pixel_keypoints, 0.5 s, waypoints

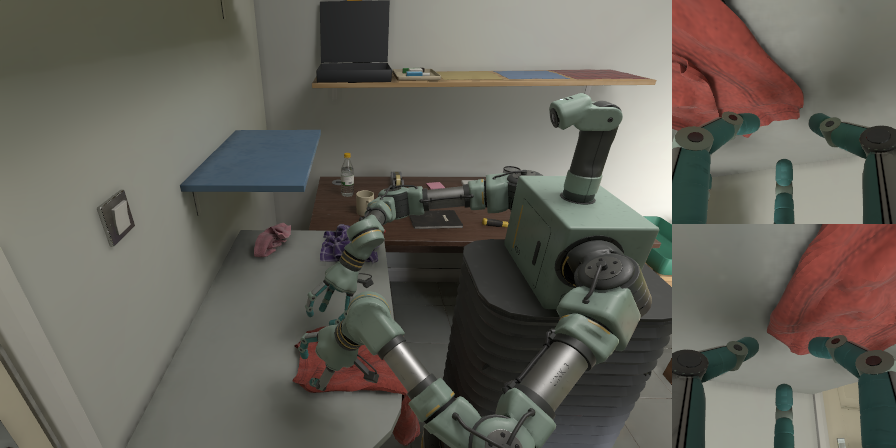R -35 234 1011, -46 86 21, 0 24 -97, 54, tips 0 -35 147, 30 17 146, -31 18 146. L -42 316 863, -43 62 66, -12 68 -72, 53, tips 0 35 146, 29 -17 147, -30 -17 147. Base. Camera 1543, -2 -88 -48

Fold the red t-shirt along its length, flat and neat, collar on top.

R502598523481643517480662526t500500500i501500500m500500500 L498701528473757523479707527t500500500i500500500m500500500 B500500500
